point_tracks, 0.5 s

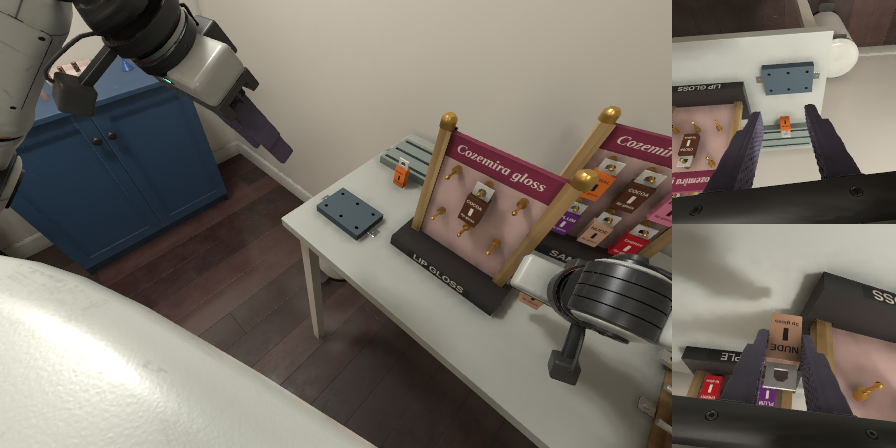R 348 117 510, 34 19 92, -80 -45 39, 33. L -95 -112 417, 33 29 90, -76 -48 44, 46. Base. Head 28 49. Camera 557, 0 -66 -75
0: (562.9, 293.5, 0.400)
1: (554.6, 299.9, 0.500)
2: (521.3, 283.1, 0.521)
10: (205.4, 82.2, 0.309)
11: (252.6, 134.9, 0.431)
12: (283.5, 152.1, 0.403)
base: (0.000, 0.000, 0.000)
head: (0.488, 0.854)

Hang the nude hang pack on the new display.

0: (468.7, 259.0, 0.429)
1: (482.0, 275.1, 0.524)
2: (455.3, 258.4, 0.547)
10: (205.1, 82.1, 0.309)
11: (252.5, 134.9, 0.431)
12: (283.4, 152.0, 0.402)
